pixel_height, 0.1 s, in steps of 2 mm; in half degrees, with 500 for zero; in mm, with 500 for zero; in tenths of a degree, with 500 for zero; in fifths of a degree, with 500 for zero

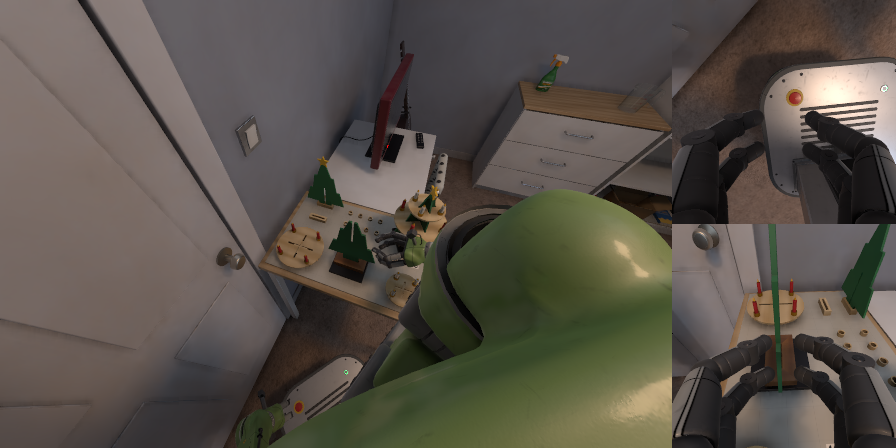R 142 643 383, -81 46 35, 39 -2 92, 20, tips 18 -19 146, 18 18 147, -18 18 146, -18 -18 146. L -213 1091 -58, 5 100 8, 91 -8 42, 39, tips 18 28 147, 18 -28 147, -18 -28 147, -18 28 147. Base. Head -31 53. Camera 1571, 0 80 60, 100 0 0

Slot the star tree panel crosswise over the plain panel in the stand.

R378237472498499496501t500501500i500502500m500501500r500499500 L277414240500500500501i500500500m500500500r500500500 B500500500 E501500
